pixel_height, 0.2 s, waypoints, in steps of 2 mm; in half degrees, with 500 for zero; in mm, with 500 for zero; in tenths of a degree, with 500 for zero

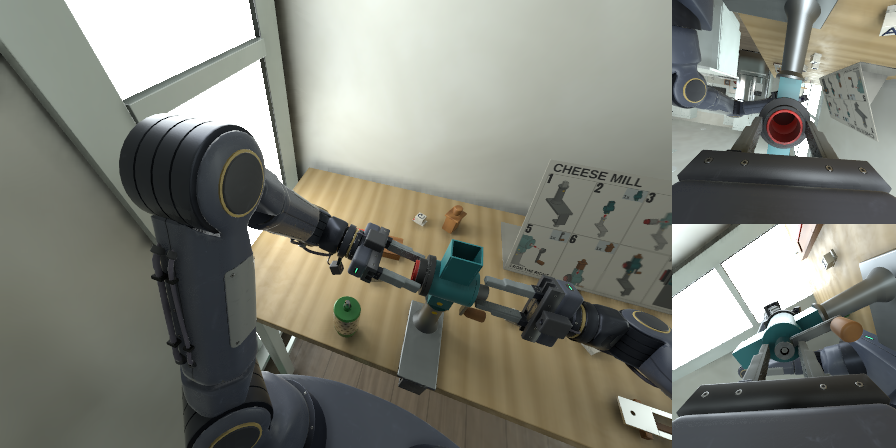R 275 449 238, -93 1 36, -13 92 -37, 41. L 153 448 285, 91 20 -36, 35 8 93, 61. Base. Camera 1520, 0 74 68, 100 0 0

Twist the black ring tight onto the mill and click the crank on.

R486293536500500500508 L414271536500500500518 B500500500
